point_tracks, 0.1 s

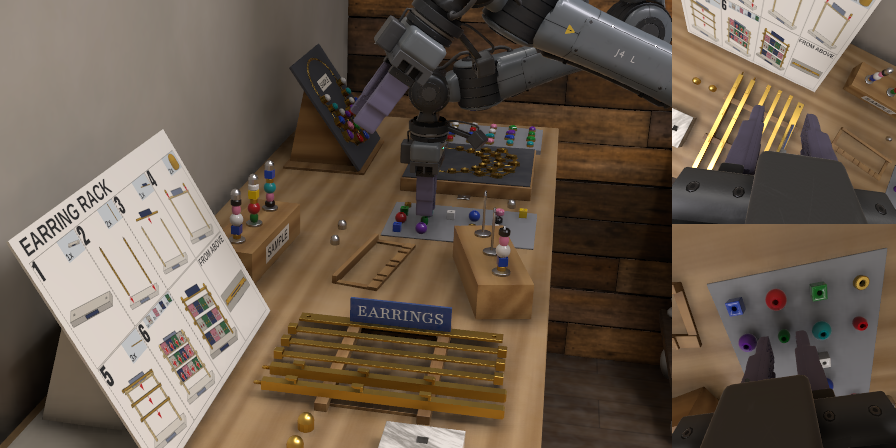R 157 -33 1783, -1 93 36, 22 -35 91, 25. L 38 -135 1251, -58 77 27, -5 -37 93, 40. Base. Camera 655, 1 -93 -36
0: (427.7, 138.5, 1.740)
1: (423.0, 208.7, 1.763)
2: (426.5, 200.1, 1.804)
10: (424.4, 33.4, 1.218)
11: (363.6, 106.9, 1.279)
12: (367.5, 119.9, 1.223)
base: (0.000, 0.000, 0.000)

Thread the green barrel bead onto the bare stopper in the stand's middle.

0: (426.5, 147.4, 1.746)
1: (421.8, 217.2, 1.769)
2: (425.3, 208.4, 1.810)
10: (424.2, 33.2, 1.218)
11: (363.4, 106.7, 1.279)
12: (367.3, 119.7, 1.223)
